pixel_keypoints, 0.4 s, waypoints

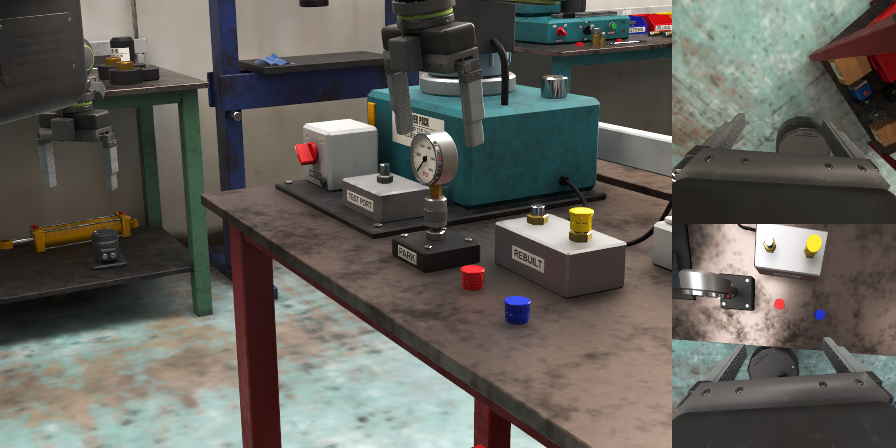R 118 -110 1095, 14 93 33, 58 19 -79, 110. L -434 -73 1606, 3 96 27, 95 6 -32, 110. Camera 405, -3 -96 -27

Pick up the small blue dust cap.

R584209506565351508634373505 L239330500279438500213432500
